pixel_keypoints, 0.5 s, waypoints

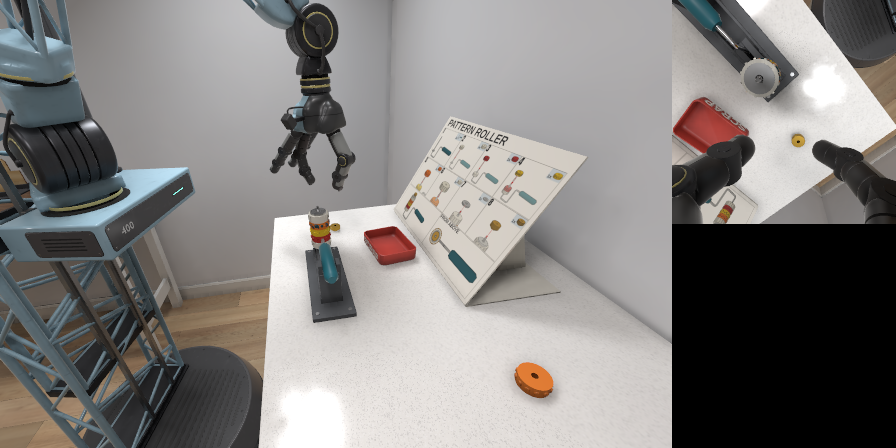R -29 -105 679, 6 88 47, -80 -24 55, 55, tips 0 -40 176, 30 125 157, 0 38 179, -30 123 159. Base. Camera 404, -6 -88 -47

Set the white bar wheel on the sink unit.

R475385432494475432466464443t500500500i500500500m500500500r500501499 B500500500
